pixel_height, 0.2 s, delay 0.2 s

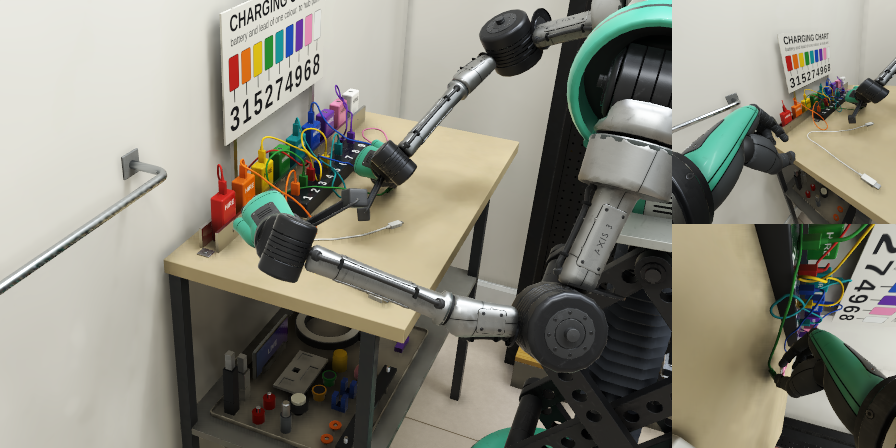R 128 722 1436, 47 64 61, -75 -8 65, 3, tips 13 34 124, 16 60 125, 6 44 74, -10 40 66, -22 39 60. L -46 582 975, 19 78 59, 54 42 -73, 8, tips 15 -31 125, 15 -64 125, 6 -44 74, -10 -40 66, -21 -39 60. Base. Camera 744, 2 50 87, 100 -4 0

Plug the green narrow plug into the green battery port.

R388185016500500500501t504499500i499500500m500500499r500500500l501500499 L288235162t500499500i500501500m500500500r500500499l500500500 B500500500
